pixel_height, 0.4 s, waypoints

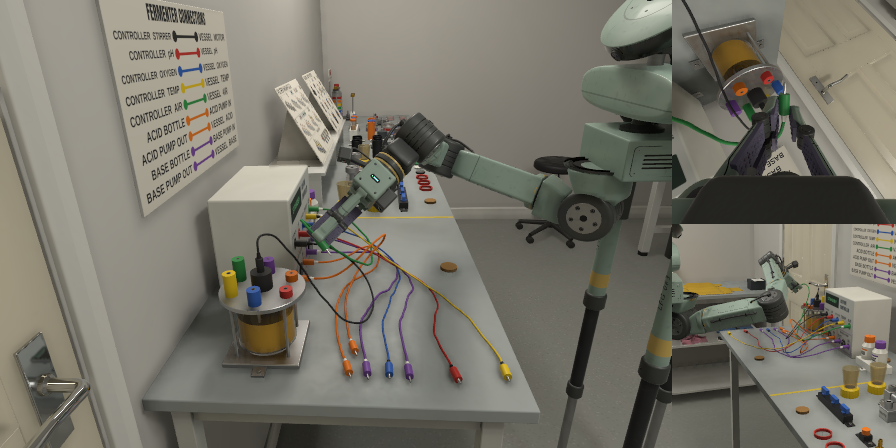R -34 299 706, -72 55 -42, 9 -53 -84, 13. Base. Camera 528, -1 37 93, 100 4 0

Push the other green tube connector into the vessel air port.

R283210259530480556487 B500500500
